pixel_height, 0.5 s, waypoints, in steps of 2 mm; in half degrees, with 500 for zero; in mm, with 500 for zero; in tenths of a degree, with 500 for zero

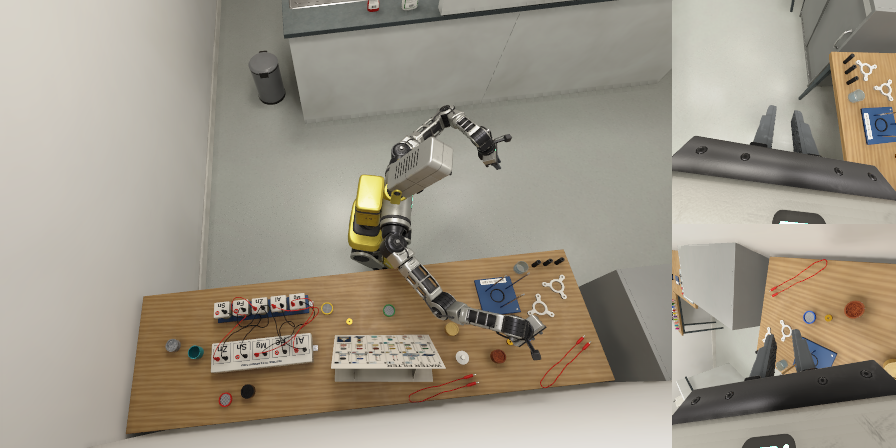R 629 1330 171, 64 76 -1, -67 55 -50, 23. L 642 1349 893, 60 79 -9, -16 0 -99, 23. Base. Camera 2467, -5 91 42, 100 5 0

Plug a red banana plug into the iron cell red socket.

R500370498566618523500 L497163559
